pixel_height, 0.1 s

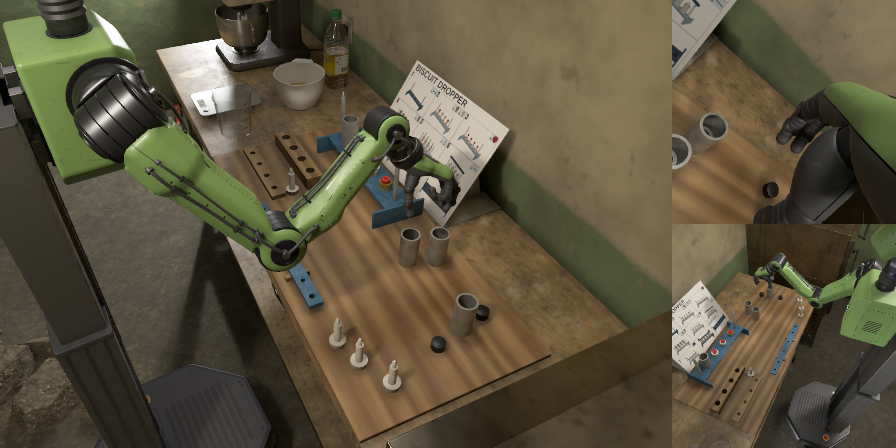R 191 722 863, 4 98 -20, 93 4 37, 63, tips 15 8 124, 24 86 126, 6 86 125, -10 41 66. Base. Camera 969, 0 66 75, 100 0 0

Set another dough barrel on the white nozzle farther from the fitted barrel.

R421211216499485498499t500501500i500500500r500500500 B500500500
